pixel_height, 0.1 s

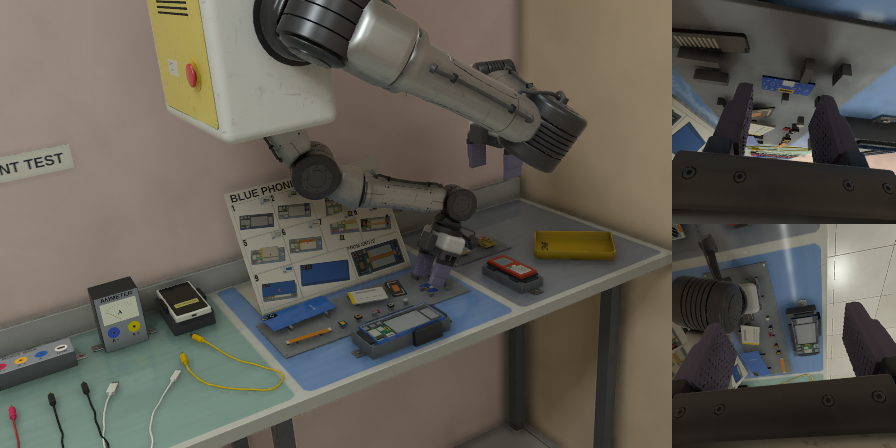R 279 429 1338, 0 100 0, 48 0 -88, 94. L 143 687 1392, -41 89 -20, 44 0 -90, 51. Camera 721, -3 36 93, 100 10 0

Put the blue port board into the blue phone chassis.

R494165293 L428276031
